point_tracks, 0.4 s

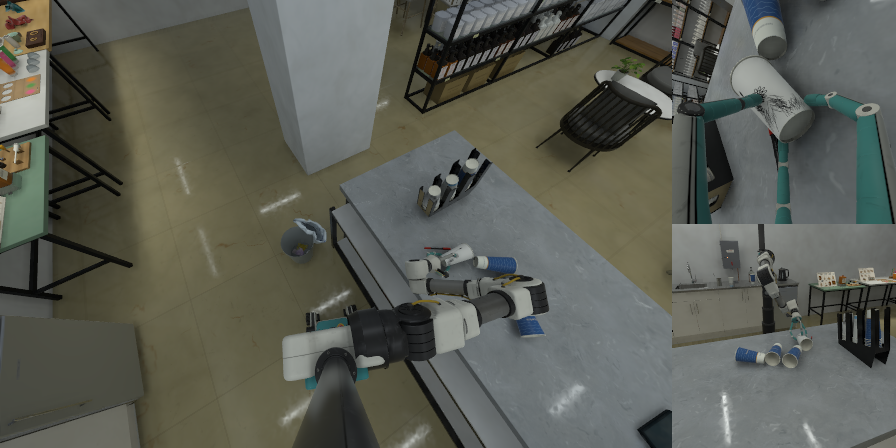R 565 179 1133, 78 -4 62, -50 56 66, 65, tips 0 -40 200, 32 18 200, -36 19 200. Base. Head -9 63. Camera 2037, -1 -45 -89
0: (434.6, 261.9, 1.059)
1: (453.8, 254.5, 1.105)
2: (439.8, 262.2, 1.162)
3: (0.000, -0.040, 0.200)
4: (0.032, 0.018, 0.200)
5: (-0.036, 0.019, 0.200)
base: (0.000, 0.000, 0.000)
head: (-0.152, 1.100)

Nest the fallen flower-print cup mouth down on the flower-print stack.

0: (437.9, 259.4, 1.025)
1: (455.4, 253.0, 1.079)
2: (444.7, 258.9, 1.121)
3: (0.000, -0.028, 0.198)
4: (0.021, 0.013, 0.197)
5: (-0.020, 0.012, 0.197)
head: (-0.152, 1.098)
